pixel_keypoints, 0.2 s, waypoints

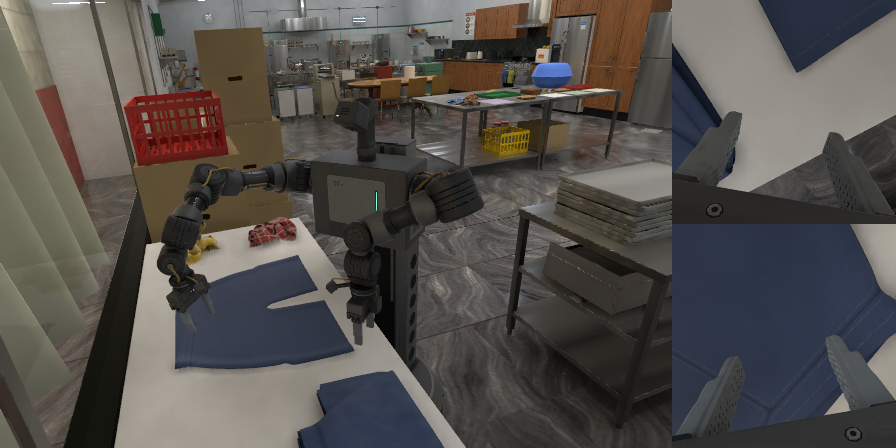R -388 273 1213, 23 87 43, -45 49 -75, 67. L 76 287 1126, 5 91 40, 45 -38 81, 67. Base. Camera 1604, -5 -92 -40

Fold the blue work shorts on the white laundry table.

R349597490374636485352662494 L521604508531649501515672513 B500500500
